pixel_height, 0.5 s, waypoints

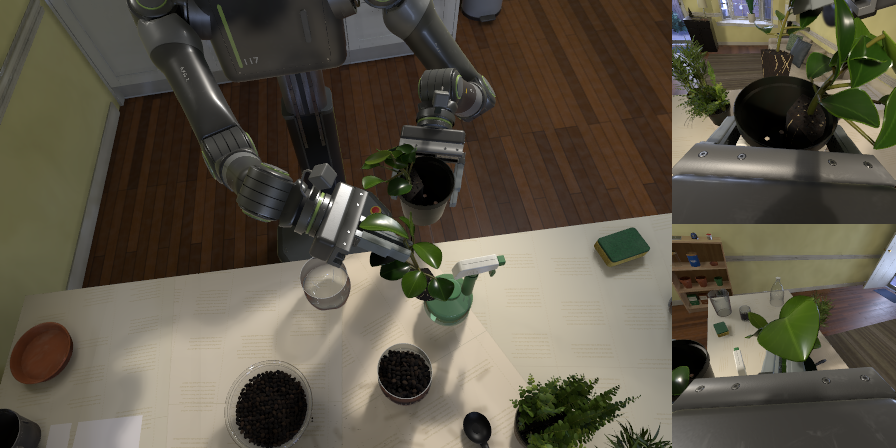R 20 598 307, 88 36 -30, -25 -17 -95, 5. L 70 699 464, -22 31 -92, -97 0 23, 92. Camera 1052, -11 85 51, 99 12 0

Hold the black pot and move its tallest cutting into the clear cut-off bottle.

R361339292510544483501 L423195353500500500498
